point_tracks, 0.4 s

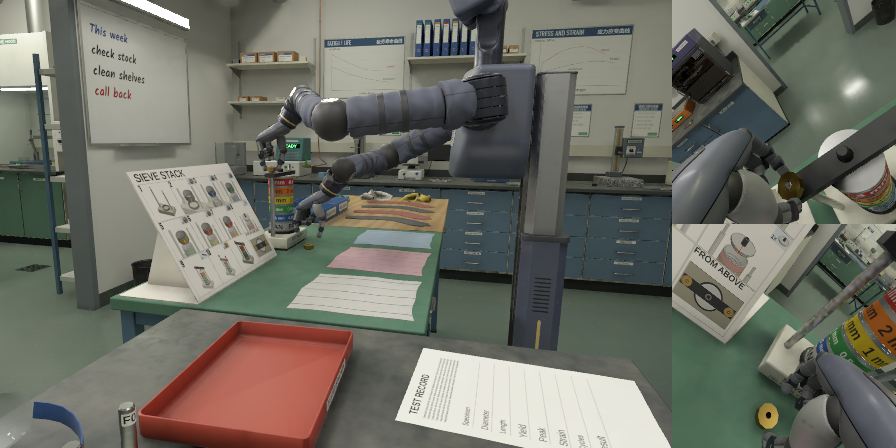R -83 28 1407, -1 98 17, -97 -5 25, 31, tips 15 15 124, 15 78 125, 6 44 75, -10 40 66, -21 39 59. L -193 -172 1375, -1 98 18, 97 5 -25, 15, tips 15 -27 124, 15 -67 125, 6 -46 63, -10 -43 56, -22 -42 51. Base. Camera 1150, 1 -98 -18
0: (307.8, 193.0, 1.386)
1: (315.9, 232.4, 1.401)
2: (300.0, 231.5, 1.414)
3: (0.015, 0.015, 0.124)
4: (0.015, 0.078, 0.125)
5: (0.006, 0.044, 0.075)
6: (-0.010, 0.040, 0.066)
7: (-0.021, 0.039, 0.059)
10: (270.0, 124.8, 1.354)
11: (276.1, 165.9, 1.371)
12: (265.3, 165.6, 1.379)
13: (0.015, -0.027, 0.124)
14: (0.015, -0.067, 0.125)
15: (0.006, -0.046, 0.063)
16: (-0.010, -0.043, 0.056)
17: (-0.022, -0.042, 0.051)
base: (0.000, 0.000, 0.000)

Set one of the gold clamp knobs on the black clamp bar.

0: (307.9, 192.9, 1.387)
1: (315.9, 232.4, 1.401)
2: (300.1, 231.4, 1.414)
5: (0.006, 0.044, 0.074)
6: (-0.011, 0.040, 0.066)
10: (270.0, 126.1, 1.354)
11: (273.7, 167.1, 1.373)
12: (267.5, 166.9, 1.378)
13: (0.017, -0.041, 0.120)
14: (0.017, -0.052, 0.121)
15: (0.006, -0.046, 0.062)
base: (0.000, 0.000, -0.001)
